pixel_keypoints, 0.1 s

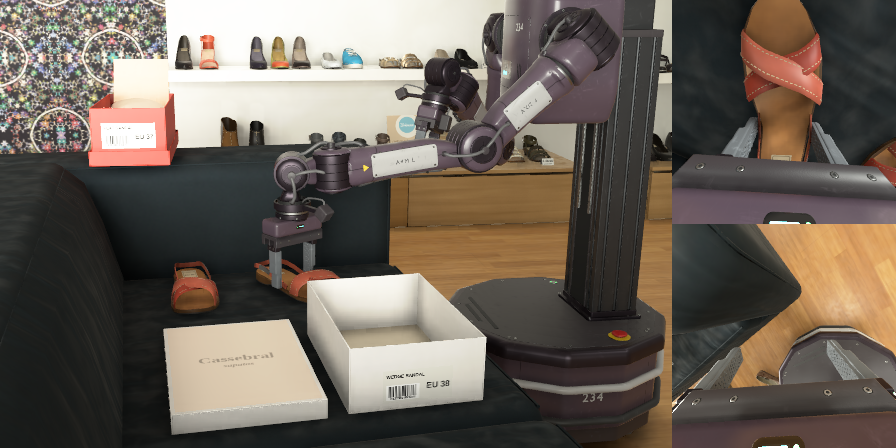R 198 -147 1928, -23 97 6, 32 2 95, 110. L -84 103 1607, -1 97 26, -76 16 -63, 67. Camera 537, 1 -97 -25

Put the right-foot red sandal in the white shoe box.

R596329500578400500590408500 L459458485443556488475544483
